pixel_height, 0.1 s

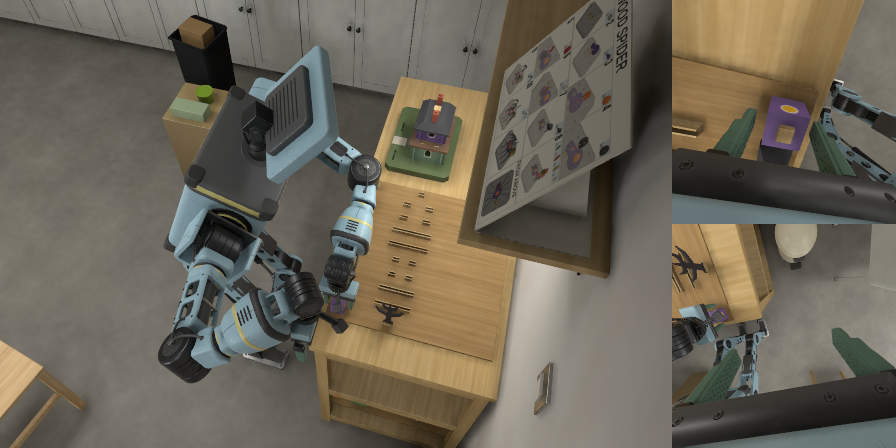R -74 1249 530, 1 100 1, -25 1 -97, 110. L -5 1590 778, -1 100 0, -96 -1 28, 65. Base. Camera 1634, -1 83 56, 100 1 0

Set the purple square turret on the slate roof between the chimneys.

L338302038500500500500 B500500500
